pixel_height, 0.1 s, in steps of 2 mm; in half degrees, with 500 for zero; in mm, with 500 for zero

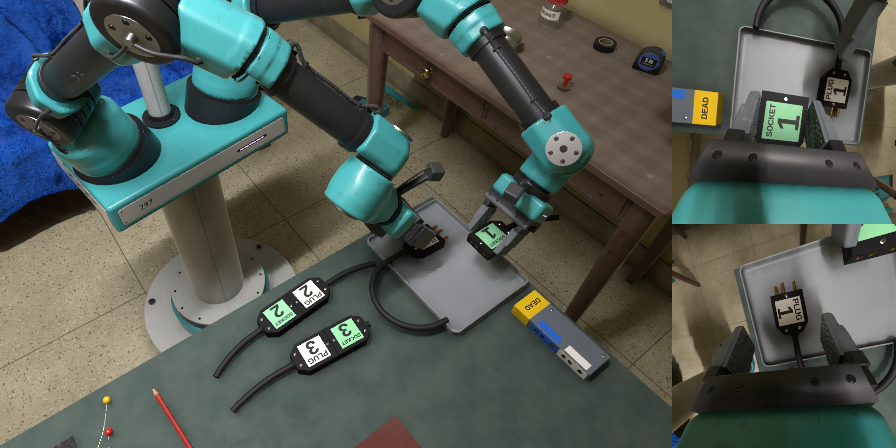R 137 727 609, 54 78 32, 51 0 -86, 83. L 274 721 571, -55 75 -37, -56 0 83, 55. Camera 1621, 0 77 64, 100 0 0

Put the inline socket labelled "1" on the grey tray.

R389216461498508504507 L473253445500500500490
